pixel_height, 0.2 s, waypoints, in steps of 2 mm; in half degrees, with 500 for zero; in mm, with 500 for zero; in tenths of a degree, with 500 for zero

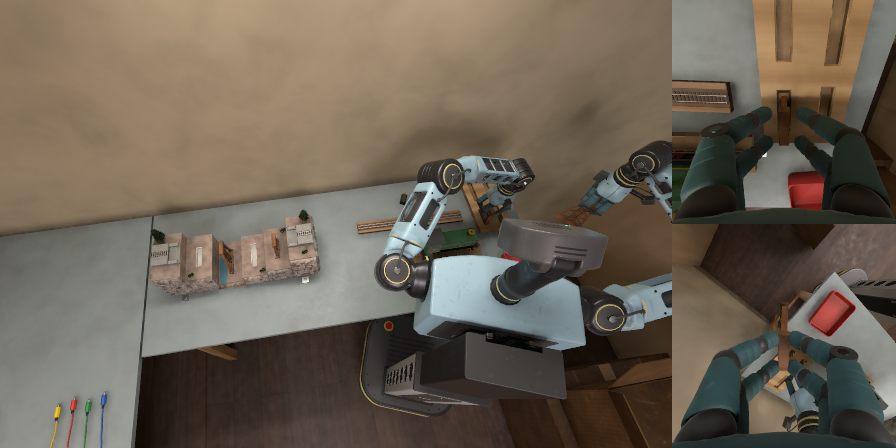R 751 866 504, -1 100 0, -64 -1 -77, 6, tips 19 -11 130, 19 11 130, -19 10 130, -19 -12 130. L 551 1057 597, 0 100 0, 99 0 17, 24, tips 19 20 131, 19 -20 131, -19 -20 131, -19 20 131. Base. Camera 1986, 0 89 45, 100 0 0

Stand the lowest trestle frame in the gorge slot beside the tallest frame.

R589204560500500500494t500514493i500478488m500477488r500522488 L488209464500500500501t500500500i500500500m500499500r500500500 B500500500
